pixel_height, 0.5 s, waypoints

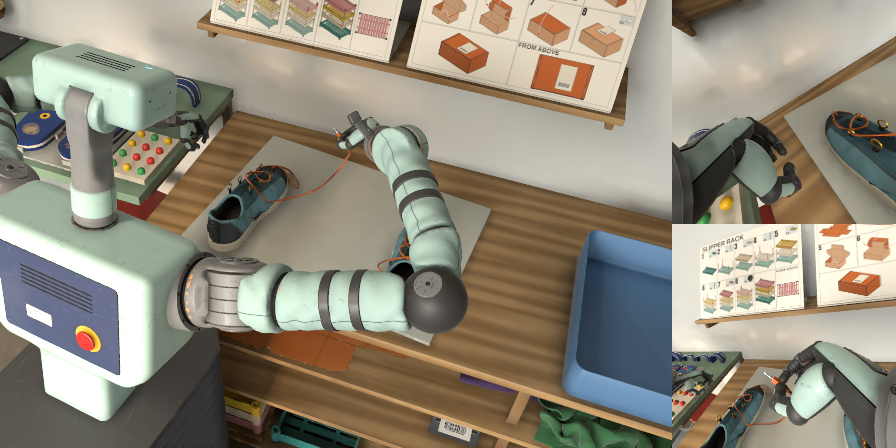R 47 766 1016, -73 59 34, 45 4 89, 0, tips 15 31 90, 16 45 92, 6 38 53. L -268 986 1260, 34 93 -16, -42 0 -91, 6, tips 14 -26 90, 15 -53 92, 5 -37 62. Base. Camera 1123, 4 70 72, 100 -5 0

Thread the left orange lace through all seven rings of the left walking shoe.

R325176247474498477500t502515491i503486490m500500500 L200145137500500500499t500500500i500500500m500500500 B500500500
